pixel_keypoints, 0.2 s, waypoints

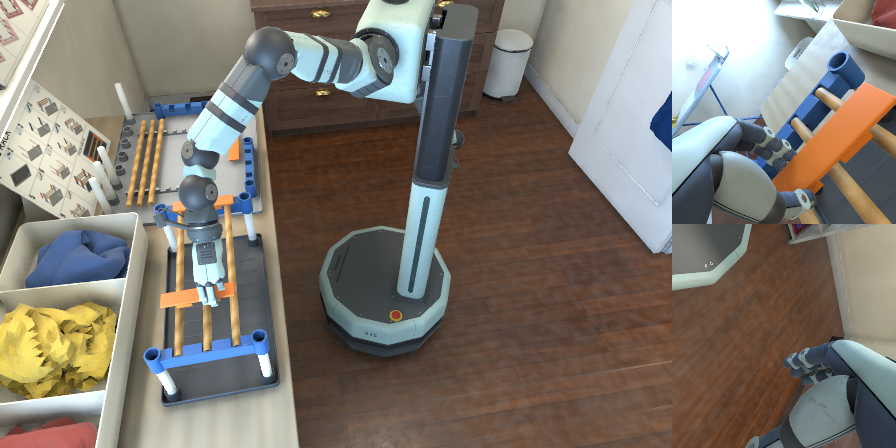R 381 -244 1976, 29 22 93, -96 7 28, 81, tips 13 -10 103, 18 89 104, 3 90 105, -11 90 102. L -246 133 985, 1 67 74, -18 -73 66, 25, tips 13 -20 105, 20 -58 105, 5 -58 105, -8 -36 46. Base. Camera 1854, 0 -67 -74

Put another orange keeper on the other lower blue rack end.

R591390500607405500582409500 L366581463379627462379646471t503472489i498516495m499514495r500500500 B500500500
